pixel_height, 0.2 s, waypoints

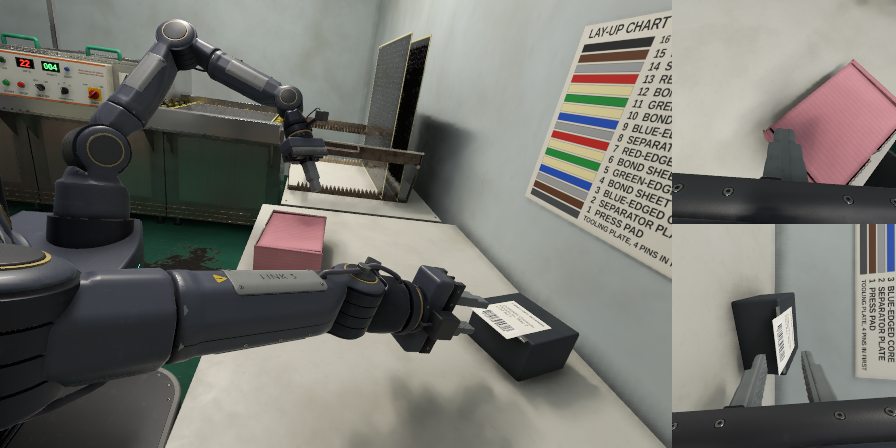R 246 296 440, 89 26 38, 24 -97 10, 35. L -16 247 836, 41 79 -46, -71 -3 -70, 0. Base. Camera 392, 5 37 93, 99 -14 0

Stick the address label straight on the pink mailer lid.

R470314096500500500500 L315185145 B500500500
